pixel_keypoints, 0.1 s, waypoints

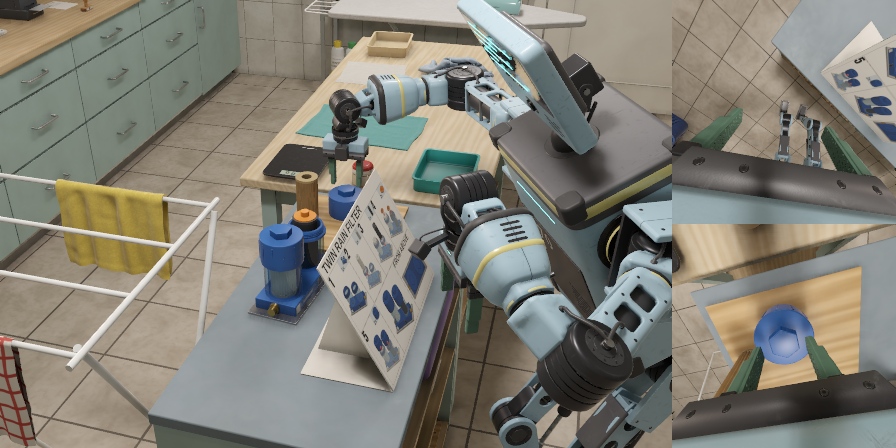R 27 -115 2086, 2 86 51, 96 13 -26, 58. L 205 134 1322, 1 86 51, -21 -50 84, 110. Base. Camera 1876, -1 -86 -51

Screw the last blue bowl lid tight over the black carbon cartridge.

R508373500 L626527500608585500635653500 B500500500
